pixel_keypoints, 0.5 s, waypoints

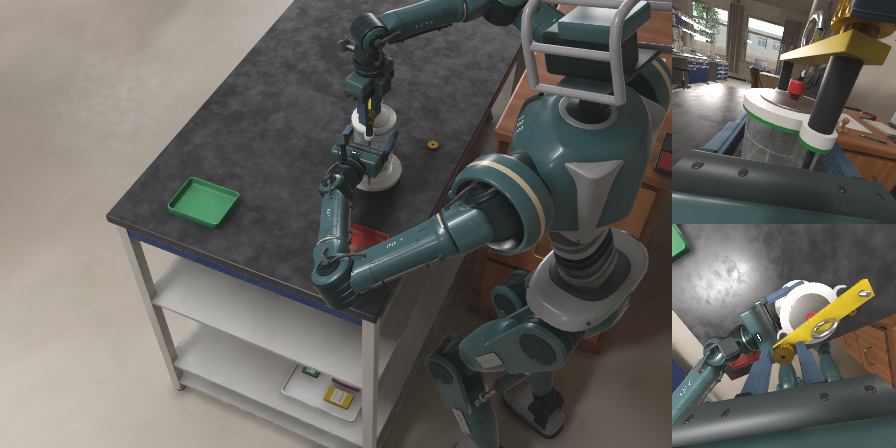R 73 -238 1737, 4 65 76, 61 -61 50, 34. L 88 -216 1855, 42 -71 57, 91 30 -30, 89. Base. Camera 1415, -3 -65 -76

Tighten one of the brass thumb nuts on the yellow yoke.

R532268500539344499526324501 L516410500557368501518350500 B500500500
